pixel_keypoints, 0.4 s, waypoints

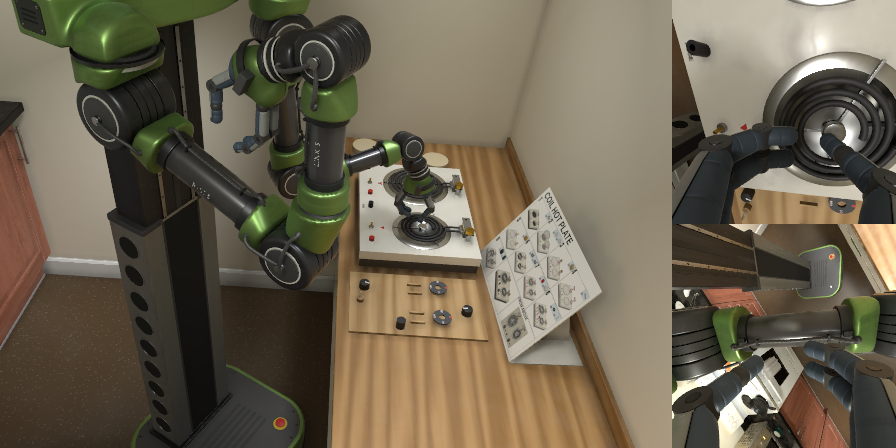R -157 -144 899, -46 53 71, 72 69 -5, 40, tips 0 -29 145, 12 28 146, -12 28 146. L 213 -29 1793, -23 74 63, 95 30 0, 25, tips 0 45 144, 12 3 130, -12 3 130. Base. Camera 2049, 6 -78 -62

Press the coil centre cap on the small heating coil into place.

R425272500381335500411378500t500500500i500500500m500500500 L582448508574496508563492508t500505502i500505498m500505498 B500500500
